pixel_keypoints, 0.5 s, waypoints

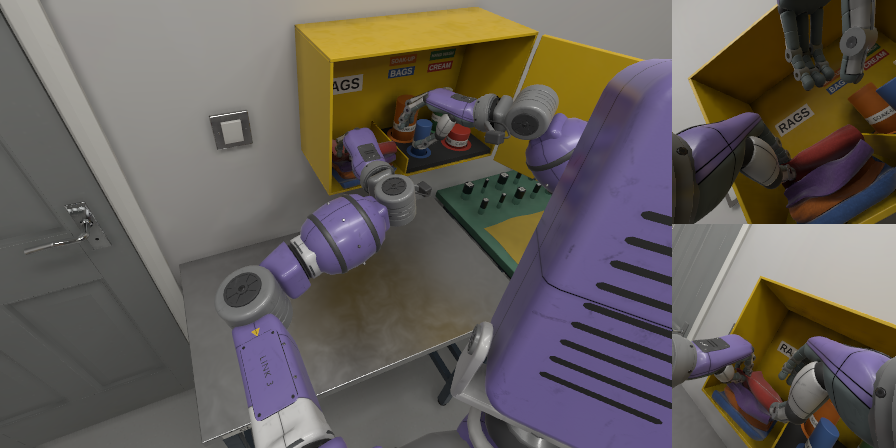R 158 -189 739, -50 39 77, -58 -81 3, 36, tips 15 21 124, 21 72 126, 4 72 126, -13 73 122. L 34 -160 790, -31 -8 95, 22 96 15, 0, tips 17 -36 125, 21 -50 126, 9 -51 126, -13 -47 122. Base. Camera 824, 2 -71 -70

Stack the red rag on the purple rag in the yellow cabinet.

R618305500583381500566345500t500500500i500500500m500501500r500500500 L536380500516404502512377498t497509500i499482500m496486498r501484500 B500500500
